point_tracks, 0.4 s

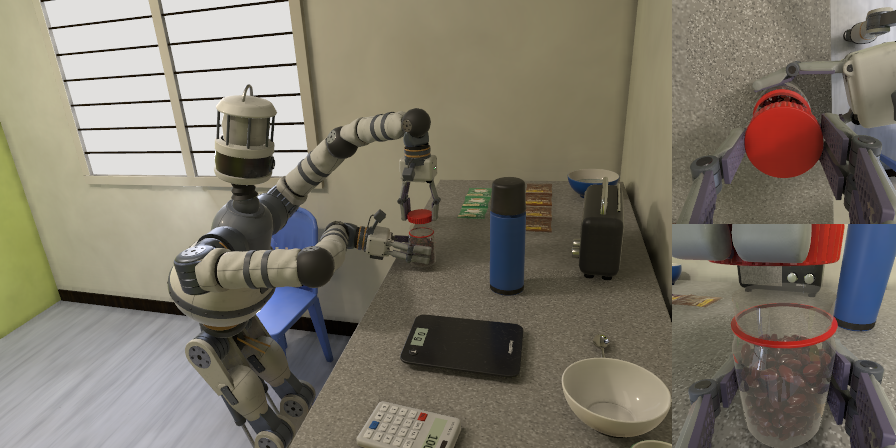R 229 63 1398, 98 16 -10, -15 39 -91, 64. L 214 -29 1366, 10 92 38, -90 -8 44, 63. Camera 655, -10 -92 -38
0: (377.2, 239.9, 1.409)
1: (422.9, 240.6, 1.436)
2: (422.7, 254.4, 1.359)
10: (417.2, 166.4, 1.321)
11: (403.9, 210.6, 1.384)
12: (435.2, 212.9, 1.348)

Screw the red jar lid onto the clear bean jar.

0: (376.9, 241.7, 1.413)
1: (422.5, 243.1, 1.435)
2: (422.2, 255.5, 1.367)
10: (416.7, 169.7, 1.321)
11: (405.0, 213.9, 1.382)
12: (432.9, 215.7, 1.352)
